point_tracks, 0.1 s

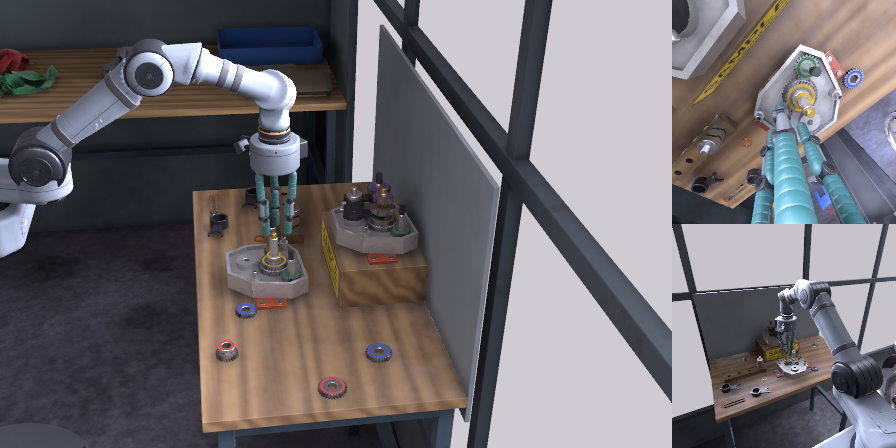R -125 2 1816, -1 87 49, 14 49 -86, 36. Base. Camera 1020, 2 -87 -49
0: (274.3, 172.8, 1.757)
1: (274.5, 217.6, 1.840)
2: (276.6, 230.7, 1.792)
base: (0.000, 0.000, 0.000)

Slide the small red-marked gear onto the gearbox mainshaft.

0: (273.0, 156.2, 1.729)
1: (273.0, 202.6, 1.812)
2: (275.1, 215.4, 1.764)
